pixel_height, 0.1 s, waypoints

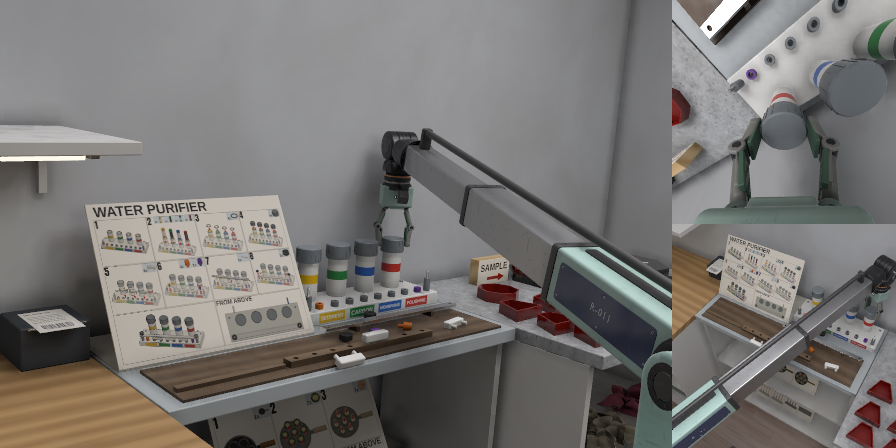R 157 353 1841, 0 100 0, -99 0 -12, 55. Base. Camera 495, 1 17 99, 100 -6 0

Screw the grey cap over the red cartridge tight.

R392240142499537500490 B499500500
